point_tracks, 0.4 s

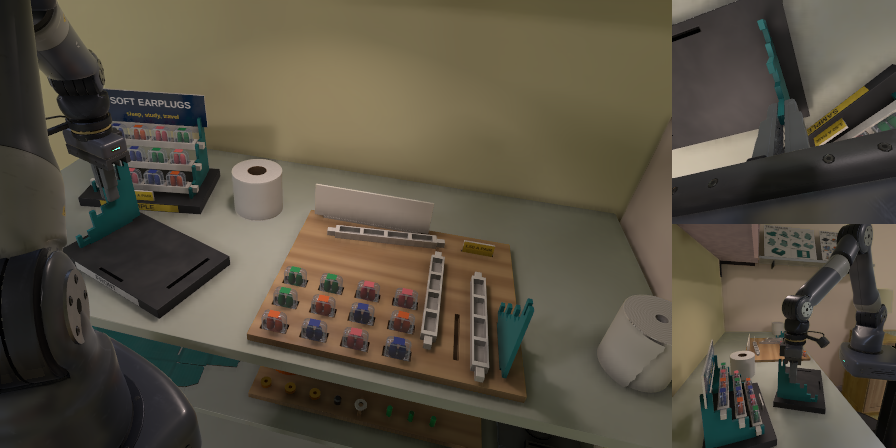R -424 -59 870, -4 81 58, -85 -33 41, 6. Base. Camera 1320, 5 -81 -58
0: (91.9, 132.2, 0.801)
1: (113.0, 193.7, 0.865)
2: (104.1, 189.6, 0.875)
base: (0.000, 0.000, 0.000)

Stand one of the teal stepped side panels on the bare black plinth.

0: (93.6, 140.7, 0.808)
1: (114.2, 201.0, 0.872)
2: (105.6, 196.9, 0.882)
